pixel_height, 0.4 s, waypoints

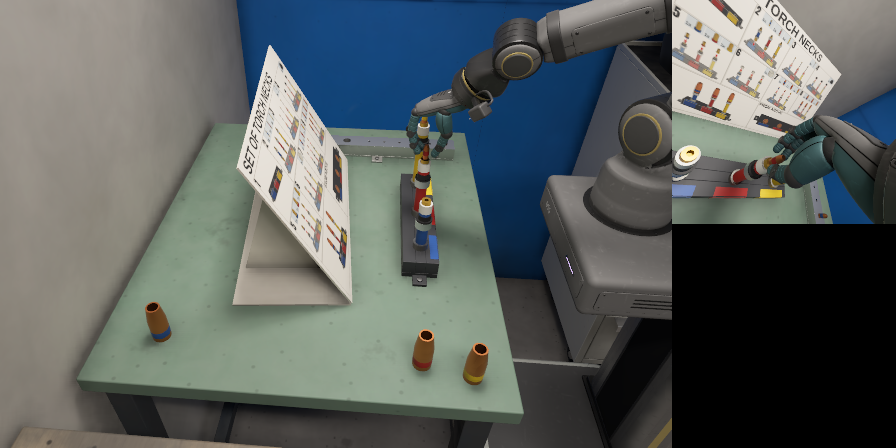R 151 452 734, 0 100 0, -82 0 57, 15, tips 12 25 104, 20 54 105, 5 53 105. Base. Camera 627, 0 64 77, 100 0 0

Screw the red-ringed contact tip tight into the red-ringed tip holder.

R427150169500405499501t500500500i500500500m500500500 B500500500
